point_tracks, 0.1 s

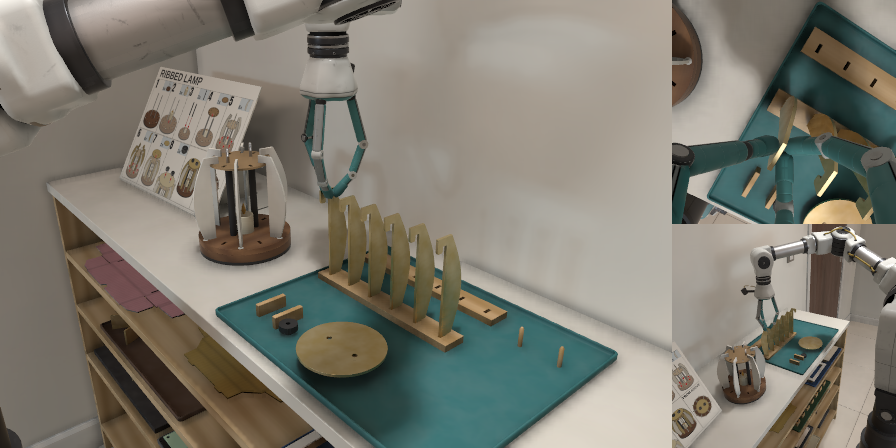R -8 -54 926, 1 92 39, 64 29 -71, 4, tips 0 -11 200, 6 4 200, -6 4 200. Base. Camera 478, -1 -92 -39
0: (328.3, 112.0, 0.880)
1: (324.8, 186.4, 0.935)
2: (334.6, 190.2, 0.918)
3: (0.000, -0.011, 0.200)
4: (0.006, 0.004, 0.200)
5: (-0.006, 0.004, 0.200)
base: (0.000, 0.000, 0.000)

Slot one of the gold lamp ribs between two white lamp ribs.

0: (328.4, 112.1, 0.880)
1: (325.7, 186.8, 0.934)
2: (333.8, 189.9, 0.919)
3: (0.000, 0.002, 0.196)
4: (-0.005, -0.003, 0.195)
5: (0.003, -0.002, 0.195)
